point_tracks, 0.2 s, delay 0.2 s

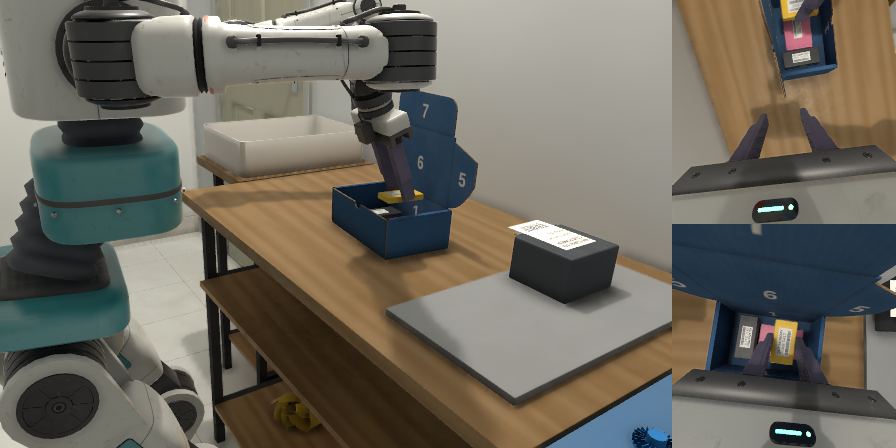R 124 -65 1062, 31 82 48, 45 32 -83, 41. L 85 -218 1257, 7 98 17, -90 13 -42, 60. Base. Camera 1189, 3 -94 -35
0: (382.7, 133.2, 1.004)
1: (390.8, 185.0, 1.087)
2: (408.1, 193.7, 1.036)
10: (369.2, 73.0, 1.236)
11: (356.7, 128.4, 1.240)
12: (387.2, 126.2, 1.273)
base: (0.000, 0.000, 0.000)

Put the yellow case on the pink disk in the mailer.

0: (381.1, 160.6, 1.021)
1: (390.6, 210.3, 1.100)
2: (404.6, 218.3, 1.058)
